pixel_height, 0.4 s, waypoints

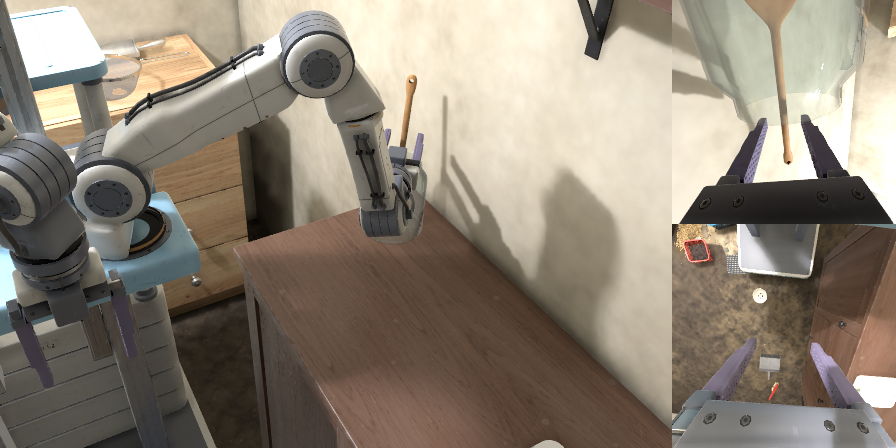R -273 576 485, 0 100 0, 89 0 46, 80. L 127 636 1066, 21 0 98, -98 -4 21, 49. Camera 825, 0 62 79, 100 0 0

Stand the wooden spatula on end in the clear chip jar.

R088360249 L400143209500500499504
